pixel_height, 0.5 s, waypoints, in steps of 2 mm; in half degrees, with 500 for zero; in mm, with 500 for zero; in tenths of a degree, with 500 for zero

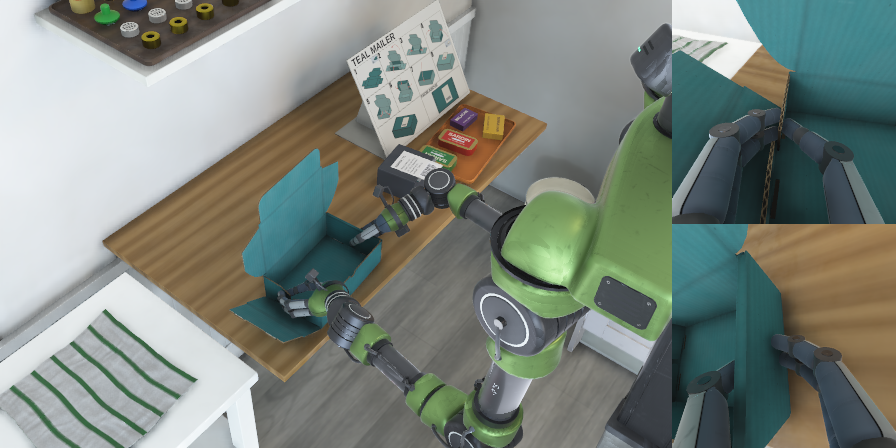R 60 1307 1246, -66 74 13, 54 35 77, 6, tips 0 -25 143, 12 -5 144, -12 0 144. L -106 1291 1054, -77 45 45, 51 0 86, 0, tips 0 5 145, 12 -10 146, -12 -10 147. Base. Camera 2221, 0 71 70, 100 0 0

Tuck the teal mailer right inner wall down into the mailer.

R359238455499500501494t500506498i500499500m500492497 L287289473502500504516t500513500i500490500m500490500 B500500500
